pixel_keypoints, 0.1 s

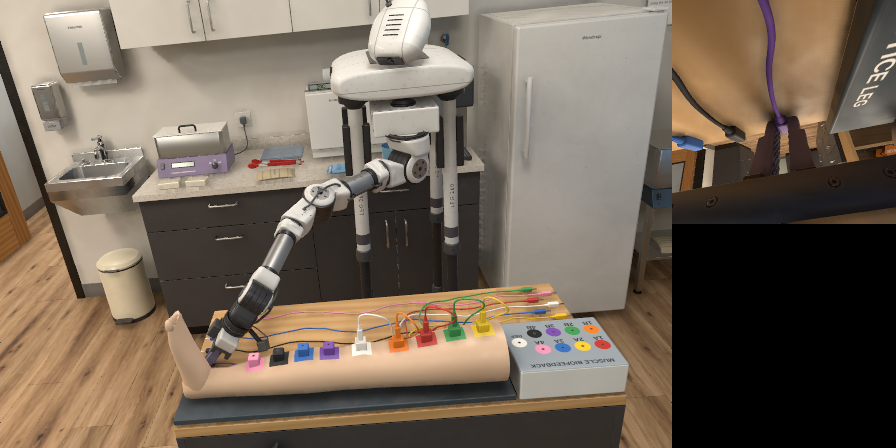R -315 337 1348, -58 74 35, 0 42 -91, 11. Base. Camera 1712, -9 -90 -42

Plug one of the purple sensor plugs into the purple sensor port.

R396643497371689494370697501
